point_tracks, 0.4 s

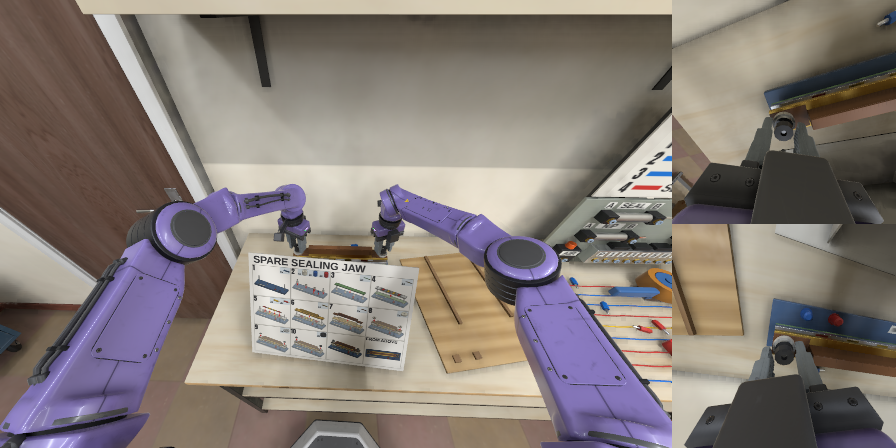R 165 85 782, -1 73 69, -94 22 -25, 33. L -135 77 789, 0 73 69, 87 34 -35, 33. Base. Camera 706, 0 -72 -69
0: (387.9, 222.2, 0.700)
1: (388.8, 245.3, 0.789)
2: (375.4, 249.1, 0.776)
10: (292.3, 219.9, 0.707)
11: (302.8, 247.7, 0.780)
12: (290.7, 242.1, 0.798)
base: (0.000, 0.000, 0.000)

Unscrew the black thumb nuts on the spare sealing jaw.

0: (388.0, 222.4, 0.699)
1: (389.0, 250.7, 0.771)
2: (375.5, 243.9, 0.794)
10: (292.4, 220.1, 0.706)
11: (296.6, 250.9, 0.770)
12: (297.0, 239.5, 0.808)
